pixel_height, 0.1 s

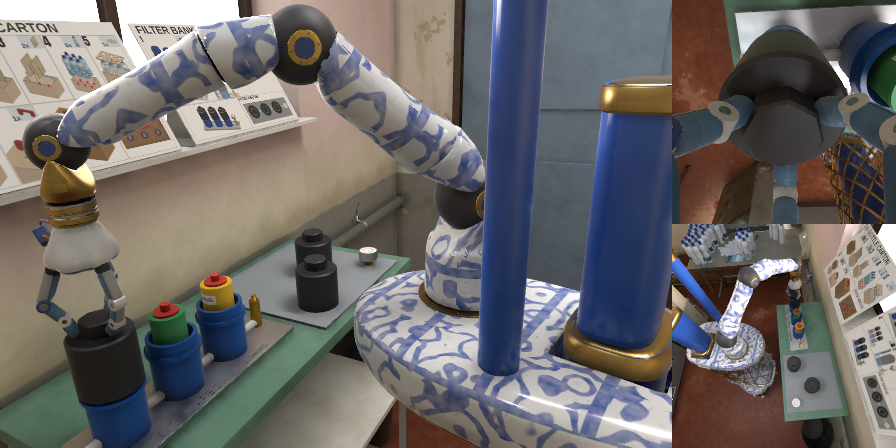R -354 338 615, -1 100 1, 87 1 49, 42, tips 0 -30 146, 25 16 146, -24 15 146. Base. Camera 541, -2 32 95, 100 5 0

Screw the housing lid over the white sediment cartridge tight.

R096319206500500500485t500520492i476485487m523483487 B500500500
